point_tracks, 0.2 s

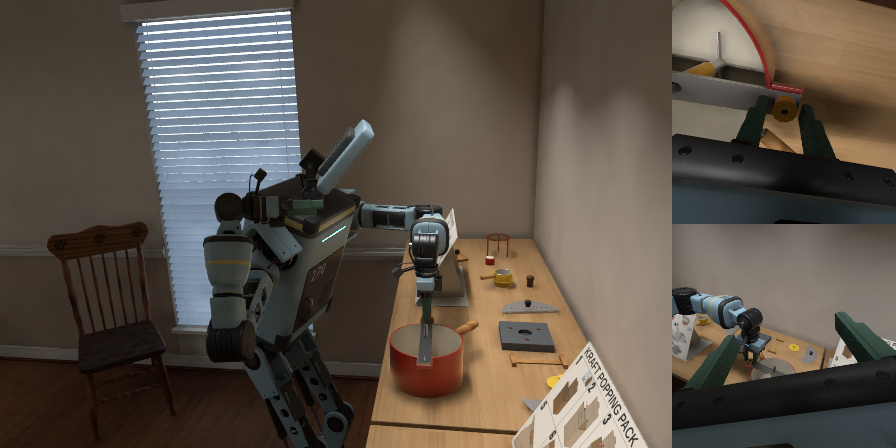R -52 -40 1326, 98 -3 18, 17 -10 -98, 110. L 268 261 1577, 6 96 27, 23 -28 93, 36. Base. Camera 838, -5 -96 -27
0: (265.2, 208.0, 1.304)
1: (310.6, 210.0, 1.389)
2: (317.8, 203.2, 1.262)
10: (425.3, 273.7, 1.545)
11: (426.6, 307.7, 1.603)
12: (425.2, 316.0, 1.551)
base: (0.000, 0.000, 0.000)

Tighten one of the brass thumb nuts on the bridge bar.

0: (265.2, 208.0, 1.304)
1: (310.7, 210.0, 1.389)
2: (317.8, 203.1, 1.262)
10: (425.1, 273.7, 1.544)
11: (422.4, 307.8, 1.604)
12: (429.6, 315.7, 1.550)
